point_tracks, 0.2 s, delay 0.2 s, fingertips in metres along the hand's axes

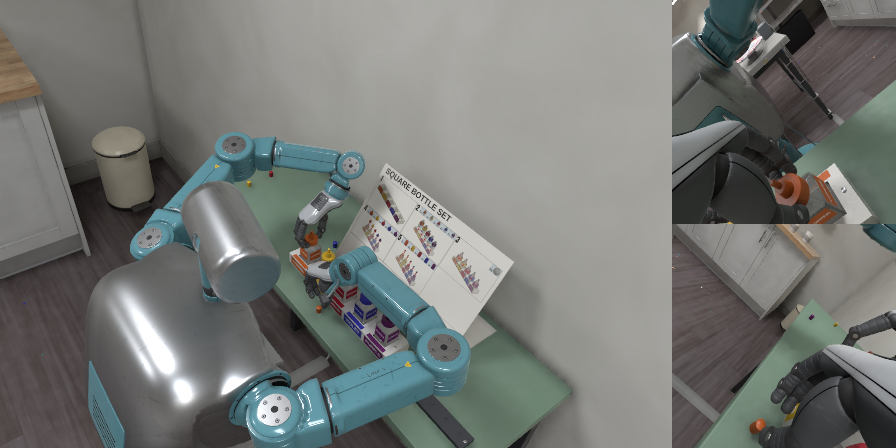R -40 178 1368, -6 75 66, -59 -56 58, 25, tips 15 27 124, 24 67 125, 6 66 125. L -62 35 1452, -5 75 66, 76 -40 51, 29, tips 15 -25 124, 25 -70 125, 6 -70 125. Base. Camera 1092, 6 -75 -66
0: (320.7, 262.1, 1.288)
1: (323.9, 303.0, 1.355)
2: (313.3, 291.1, 1.381)
3 thumb: (0.015, 0.027, 0.124)
4 index: (0.024, 0.067, 0.125)
5 middle: (0.006, 0.066, 0.125)
10: (312.2, 200.6, 1.372)
11: (318.5, 232.8, 1.464)
12: (303.3, 240.8, 1.439)
13 thumb: (0.015, -0.025, 0.124)
14 index: (0.025, -0.070, 0.125)
15 middle: (0.006, -0.070, 0.125)
base: (0.000, 0.000, 0.000)

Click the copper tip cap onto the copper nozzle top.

0: (320.7, 262.1, 1.288)
1: (324.0, 303.0, 1.354)
2: (313.3, 291.0, 1.381)
3 thumb: (0.015, 0.027, 0.125)
5 middle: (0.006, 0.067, 0.125)
10: (312.0, 200.6, 1.372)
11: (312.6, 228.5, 1.476)
12: (308.5, 245.6, 1.427)
13 thumb: (0.015, -0.016, 0.124)
14 index: (0.025, -0.078, 0.125)
15 middle: (0.006, -0.077, 0.125)
